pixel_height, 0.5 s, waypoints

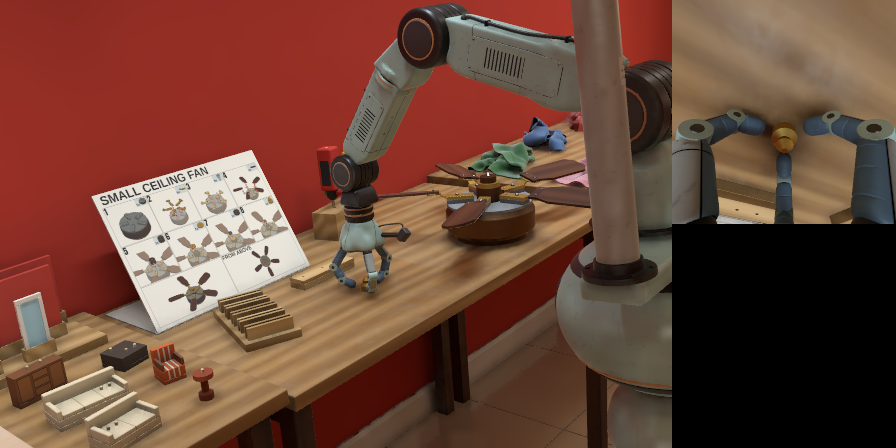R -2 613 1570, 0 100 -1, -74 -1 -67, 46, tips 0 -31 132, 27 16 132, -27 16 132. Base. Camera 617, -3 29 96, 99 11 0

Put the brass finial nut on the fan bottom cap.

R366289000500500499495t500502500i496498498m504498498
